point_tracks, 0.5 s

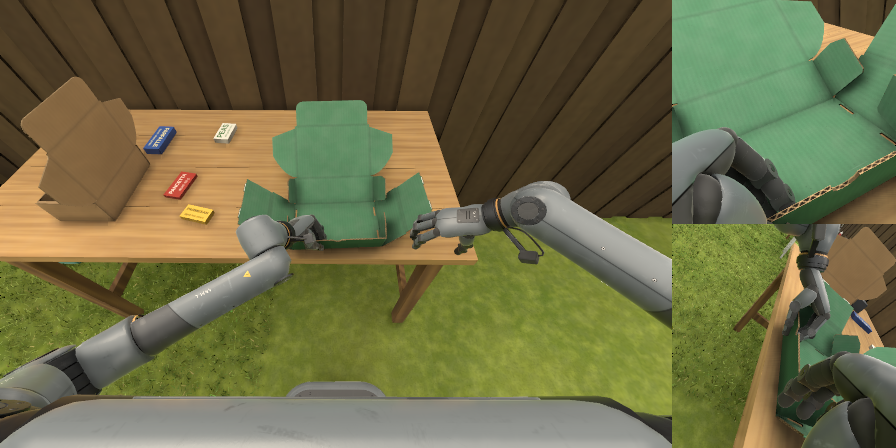R 239 51 626, -5 50 87, -97 -22 7, 83, tips 17 -3 123, 28 96 124, 6 99 124, -17 100 121. L -41 55 706, 43 59 68, -7 78 -63, 0, tips 16 -41 122, 24 -55 122, 6 -57 123, -13 -57 120. Base. Head 0 54. Camera 644, 0 -59 -81
0: (459.9, 218.5, 0.522)
1: (458.9, 249.7, 0.622)
2: (414.8, 239.6, 0.630)
3: (0.017, -0.003, 0.123)
4: (0.028, 0.096, 0.124)
5: (0.006, 0.099, 0.124)
6: (-0.017, 0.100, 0.121)
10: (295.3, 216.1, 0.623)
11: (318.9, 246.8, 0.699)
12: (319.8, 240.6, 0.712)
13: (0.016, -0.041, 0.122)
14: (0.024, -0.055, 0.122)
15: (0.006, -0.057, 0.123)
16: (-0.013, -0.057, 0.120)
base: (0.000, 0.000, 0.000)
head: (0.002, 0.947)

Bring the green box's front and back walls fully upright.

0: (427.8, 195.1, 0.521)
1: (428.1, 223.1, 0.629)
2: (393.3, 218.3, 0.632)
3: (0.017, 0.008, 0.123)
4: (0.027, 0.086, 0.124)
5: (0.006, 0.088, 0.124)
6: (-0.017, 0.088, 0.121)
10: (296.0, 214.1, 0.637)
11: (319.0, 247.4, 0.705)
12: (319.9, 241.7, 0.719)
13: (0.019, -0.066, 0.109)
14: (0.023, -0.040, 0.116)
15: (0.006, -0.050, 0.120)
16: (-0.014, -0.055, 0.119)
head: (-0.001, 0.946)
